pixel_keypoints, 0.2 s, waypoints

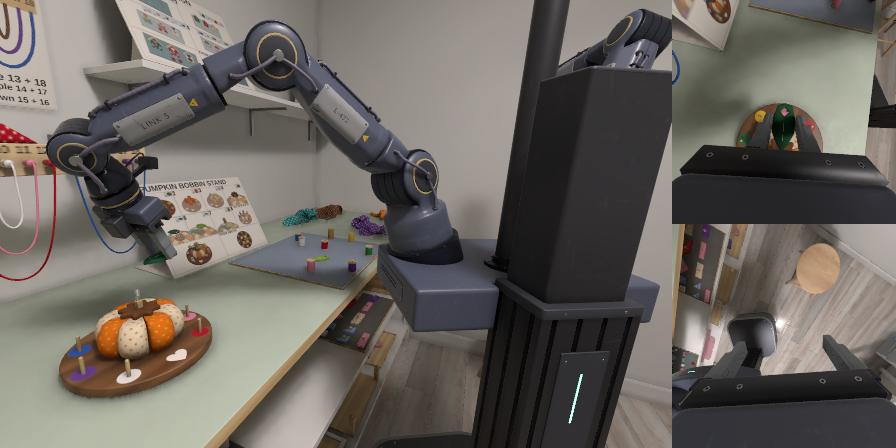R 673 -221 1040, -3 97 23, 99 0 12, 110. L -342 51 596, 13 73 67, 95 9 -30, 32. Base. Camera 378, 3 -97 -23

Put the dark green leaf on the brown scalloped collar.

R702347500 L254481405304558421297555409 B500500500
